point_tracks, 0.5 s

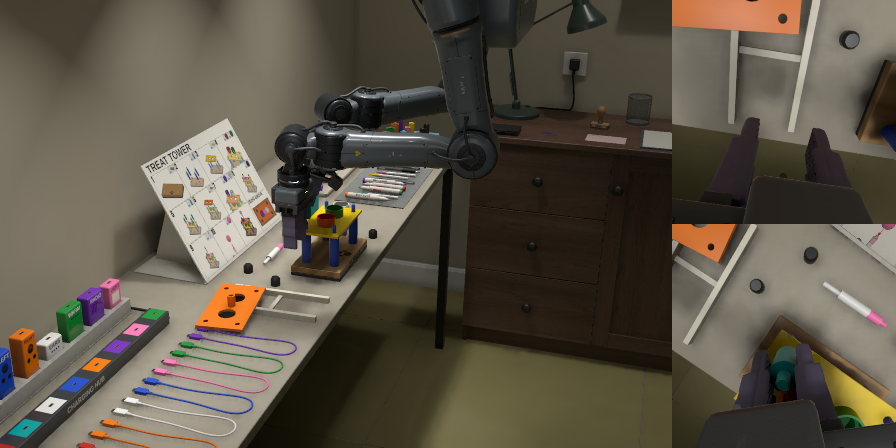R -68 -58 2135, -30 93 22, -44 -34 83, 21. L -87 31 1995, 0 93 37, 33 -35 88, 40. Base. Camera 926, 0 -93 -37
0: (320.6, 147.1, 2.109)
1: (308.6, 200.2, 2.118)
2: (301.2, 194.5, 2.152)
10: (293.3, 184.0, 1.951)
11: (299.1, 232.6, 2.021)
12: (288.7, 242.8, 1.969)
base: (0.000, 0.000, 0.000)

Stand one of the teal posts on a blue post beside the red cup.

0: (320.7, 155.3, 2.116)
1: (308.4, 208.0, 2.126)
2: (301.5, 202.6, 2.158)
10: (293.2, 184.0, 1.950)
11: (299.0, 232.5, 2.021)
12: (288.7, 242.9, 1.969)
